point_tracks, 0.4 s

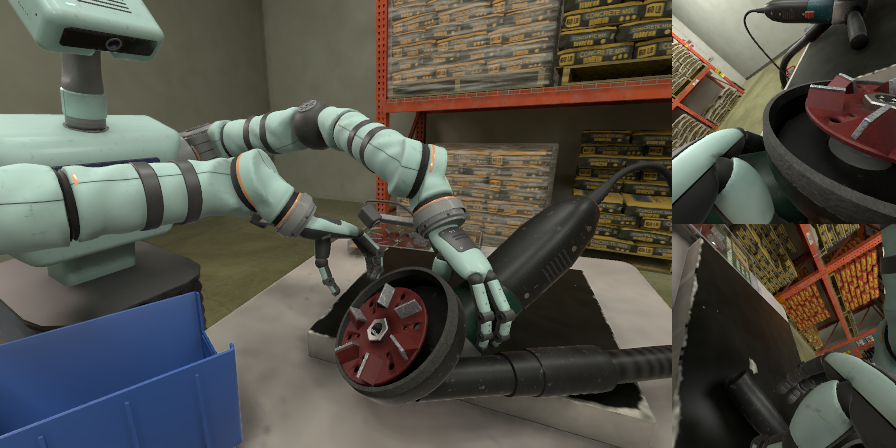R 25 83 504, 30 95 11, 91 -32 26, 45, tips 13 11 104, 18 68 105, 3 68 105. L 148 118 402, 5 98 19, -45 -14 88, 56, tips 0 -6 103, 20 -73 106, 5 -75 106. Camera 1066, -3 -96 -27
0: (327.7, 201.5, 0.491)
1: (331.8, 287.9, 0.496)
2: (371.9, 272.0, 0.513)
3: (0.013, 0.011, 0.104)
4: (0.018, 0.068, 0.105)
5: (0.003, 0.068, 0.105)
10: (463.8, 223.0, 0.380)
11: (438.3, 312.0, 0.435)
12: (489.0, 338.3, 0.368)
13: (0.000, -0.006, 0.103)
14: (0.020, -0.073, 0.106)
15: (0.005, -0.075, 0.106)

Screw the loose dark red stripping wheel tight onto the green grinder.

0: (347.7, 202.6, 0.527)
1: (347.1, 284.6, 0.521)
2: (385.1, 272.1, 0.542)
3: (0.013, 0.010, 0.104)
4: (0.018, 0.069, 0.105)
10: (463.2, 218.8, 0.380)
11: (442.2, 310.6, 0.429)
12: (482.9, 330.9, 0.375)
13: (0.013, -0.052, 0.090)
14: (0.017, -0.045, 0.100)
15: (0.004, -0.058, 0.103)
